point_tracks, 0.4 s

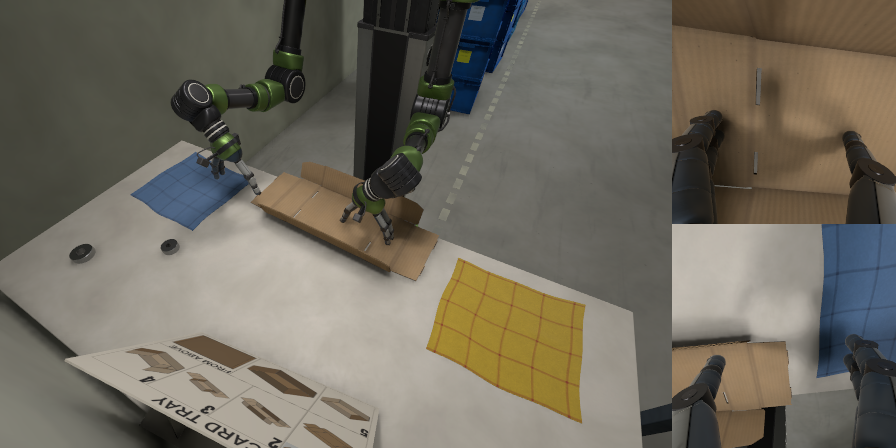R -285 -123 888, 2 65 76, -85 -39 35, 126, tips 0 -75 145, 12 74 146, -12 74 147. L 86 12 884, 1 66 75, -86 -37 35, 126, tips 0 75 146, 12 -74 146, -12 -74 147. Base. Camera 693, -2 -66 -76
0: (224.2, 145.1, 0.797)
1: (255.5, 189.1, 0.862)
2: (218.0, 171.9, 0.914)
3: (0.000, -0.075, 0.145)
4: (0.012, 0.074, 0.146)
5: (-0.012, 0.074, 0.147)
10: (367.5, 196.7, 0.794)
11: (342.7, 217.7, 0.909)
12: (388.3, 237.0, 0.858)
13: (0.000, 0.075, 0.146)
14: (0.012, -0.074, 0.146)
15: (-0.012, -0.074, 0.147)
base: (0.000, 0.000, 0.000)

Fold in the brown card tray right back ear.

0: (221.0, 156.3, 0.789)
1: (252.7, 199.8, 0.854)
2: (215.2, 181.9, 0.905)
4: (0.012, 0.073, 0.147)
5: (-0.012, 0.073, 0.147)
10: (367.6, 198.8, 0.801)
11: (344.4, 219.7, 0.915)
12: (386.8, 237.7, 0.868)
13: (0.000, 0.070, 0.148)
14: (0.012, -0.072, 0.147)
15: (-0.012, -0.068, 0.149)
